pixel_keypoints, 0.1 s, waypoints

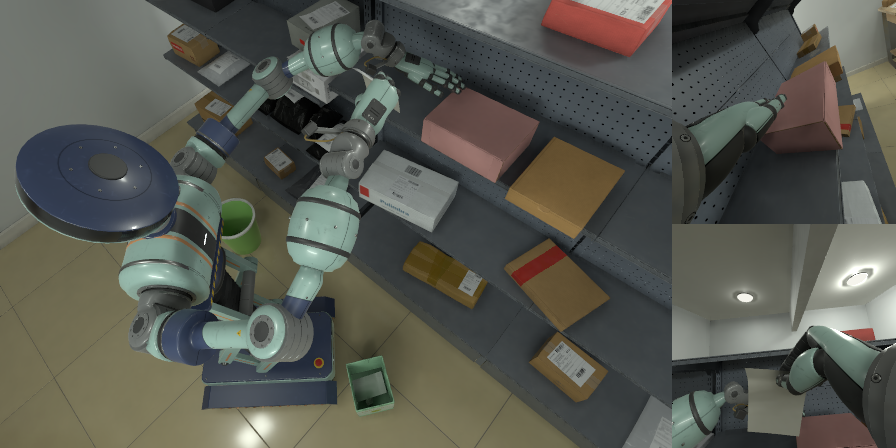R 82 -293 809, 11 -59 80, 60 -60 -53, 0, tips 15 42 123, 17 52 124, 6 45 62, -10 43 55. L 245 -353 1098, 30 53 79, -92 -5 39, 30, tips 56 -104 74, 27 -143 97, 4 -153 102, -17 -145 97. Camera 2091, -10 -51 -85

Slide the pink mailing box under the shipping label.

R537317500534295502543280498t503514495i502490496m500500501r500500500 L591272511587326510605324510i500500500m500500500r500500500
